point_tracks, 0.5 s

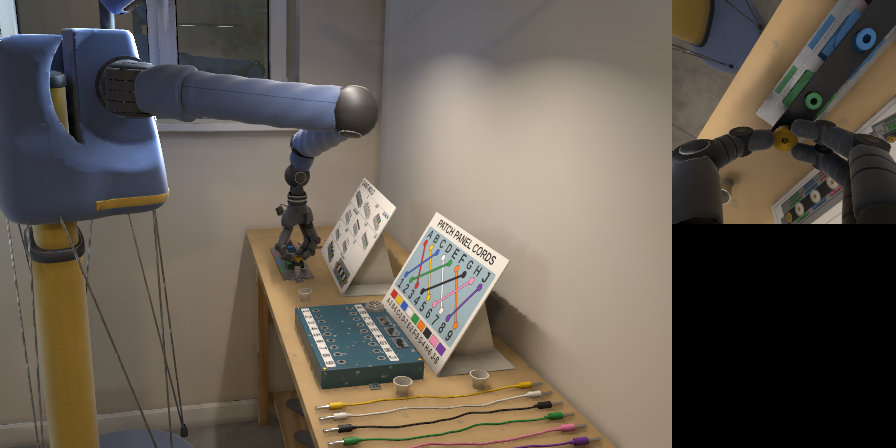R -121 108 1981, -2 96 27, 68 -18 71, 19, tips 0 -22 158, 15 18 160, -15 20 160. Base. Camera 1566, 2 -96 -27
0: (296.2, 220.6, 1.949)
1: (291.5, 259.2, 1.967)
2: (300.6, 256.5, 1.994)
3: (0.000, -0.022, 0.158)
4: (0.015, 0.018, 0.160)
5: (-0.015, 0.020, 0.160)
base: (0.000, 0.000, 0.000)

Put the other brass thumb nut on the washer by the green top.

0: (296.4, 220.7, 1.950)
1: (291.0, 259.9, 1.963)
2: (301.2, 256.1, 2.001)
3: (0.000, -0.028, 0.157)
4: (0.015, 0.024, 0.160)
5: (-0.015, 0.024, 0.160)
